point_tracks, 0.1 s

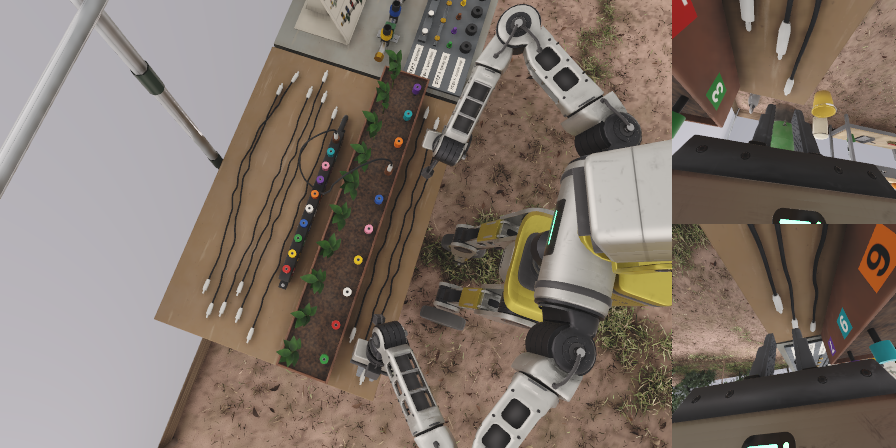R 308 -248 1126, 18 -34 92, -95 -31 6, 24. L 78 387 1002, -19 67 72, 94 33 -6, 24. Base. Camera 1135, 0 -20 -98
0: (444.3, 144.1, 1.015)
1: (448.1, 140.0, 1.124)
2: (433.5, 135.5, 1.127)
10: (377.5, 352.9, 0.915)
11: (373.3, 375.5, 1.001)
12: (357.1, 369.6, 1.003)
base: (0.000, 0.000, 0.000)

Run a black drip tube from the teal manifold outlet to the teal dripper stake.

0: (441.6, 149.1, 1.043)
1: (446.3, 143.6, 1.150)
2: (432.1, 139.0, 1.153)
10: (376.4, 355.0, 0.936)
11: (372.1, 378.6, 1.018)
12: (356.1, 372.6, 1.021)
